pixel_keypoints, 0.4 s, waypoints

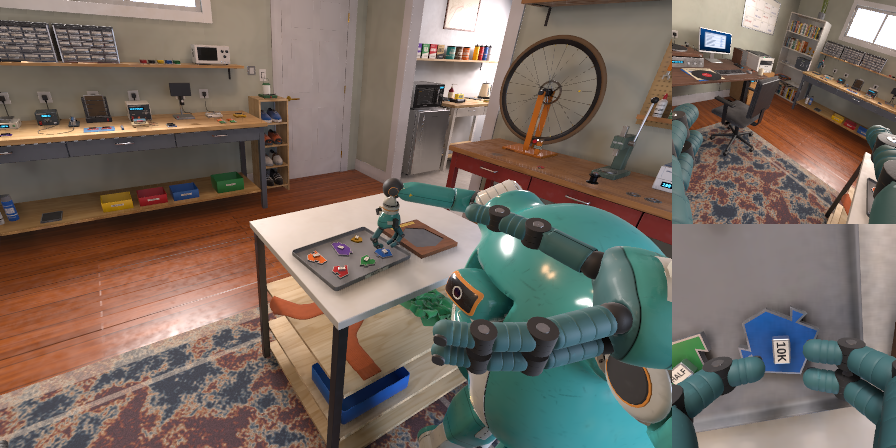R 186 86 1300, -5 89 46, 88 -18 44, 26, tips 0 -22 129, 12 21 131, -12 21 131. L 109 35 280, -91 -17 39, 41 -60 69, 126, tips 0 75 145, 12 -74 147, -12 -74 147. Base. Camera 693, 5 -89 -45

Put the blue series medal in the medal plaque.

R551499508541543506553538509t500500500i500500500m500500500 L821621500
